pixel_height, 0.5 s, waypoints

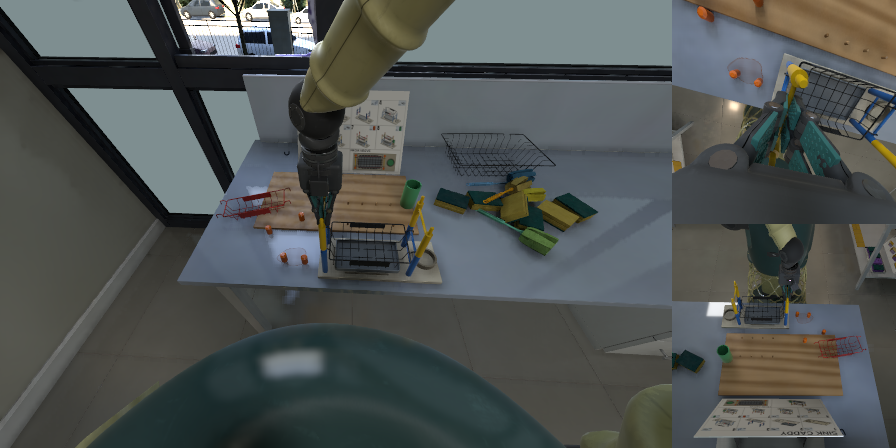R -28 379 356, 1 100 -1, 100 -1 -5, 5. Camera 575, 0 76 65, 100 0 0

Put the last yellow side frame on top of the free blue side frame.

R323216184500500500495
